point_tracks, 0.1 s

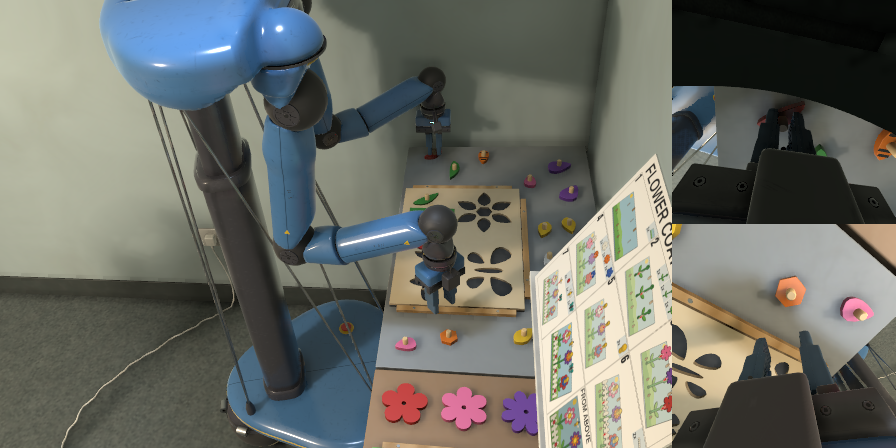R 226 167 1468, 13 75 65, -84 44 -33, 35. L 284 -215 1963, 13 74 66, 98 1 -21, 15. Base. Camera 1185, -13 -75 -65
0: (438.6, 260.8, 1.389)
1: (450.1, 294.4, 1.477)
2: (430.3, 306.5, 1.459)
10: (432.1, 112.7, 1.885)
11: (439.7, 148.1, 1.960)
12: (427.5, 148.2, 1.967)
base: (0.000, 0.000, 0.000)

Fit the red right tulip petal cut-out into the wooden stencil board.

0: (438.6, 260.9, 1.389)
1: (450.2, 294.4, 1.477)
2: (430.3, 306.5, 1.459)
10: (432.2, 112.8, 1.885)
11: (437.2, 148.2, 1.962)
12: (430.1, 148.3, 1.966)
